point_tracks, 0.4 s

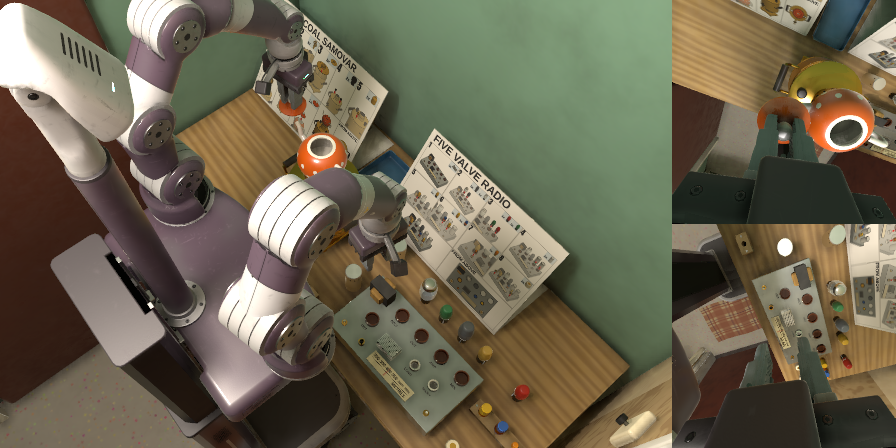R 75 63 1192, 1 47 88, 85 -46 24, 30. L -94 -266 1338, 2 45 89, 78 56 -29, 16. Base. Camera 1483, -2 -47 -88
0: (377.7, 226.8, 1.086)
1: (363.5, 262.8, 1.186)
2: (385.8, 250.2, 1.197)
10: (285.7, 59.2, 1.230)
11: (297.1, 101.9, 1.332)
12: (284.2, 93.4, 1.343)
base: (0.000, 0.000, 0.000)

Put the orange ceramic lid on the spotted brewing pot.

0: (377.7, 226.9, 1.086)
1: (363.5, 262.8, 1.186)
2: (385.8, 250.1, 1.197)
10: (313.2, 85.1, 1.179)
11: (319.6, 126.6, 1.282)
12: (313.0, 120.5, 1.289)
